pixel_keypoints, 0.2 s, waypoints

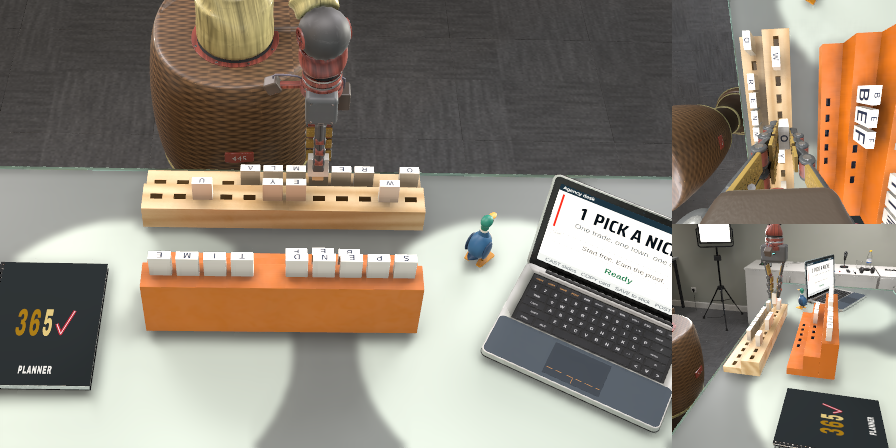R -30 -116 1938, -4 64 77, 2 77 -64, 15. Camera 1590, 4 -64 -77

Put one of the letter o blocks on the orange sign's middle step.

R477318474475386475475404477
